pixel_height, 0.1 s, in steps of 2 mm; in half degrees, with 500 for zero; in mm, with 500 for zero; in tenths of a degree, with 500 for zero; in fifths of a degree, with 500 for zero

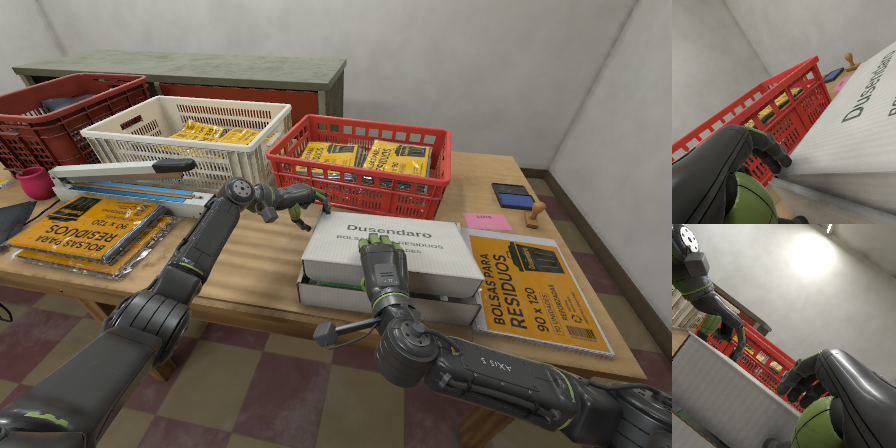R 60 431 387, -4 73 69, -4 -69 73, 45, tips 12 16 124, 21 75 125, 4 76 125, -13 76 121, -27 78 109. L -51 479 595, 42 89 16, -69 43 -58, 52, tips 15 -13 124, 23 -80 125, 7 -80 125, -10 -41 65, -21 -40 59. Base. Head 10 40. Camera 1346, 0 64 77, 100 0 0

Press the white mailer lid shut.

R365268451499500500496t500505500r500500500l500500500 L315220429499500502485t500500500i500508499m499500501r500500500l500500500 B500500500
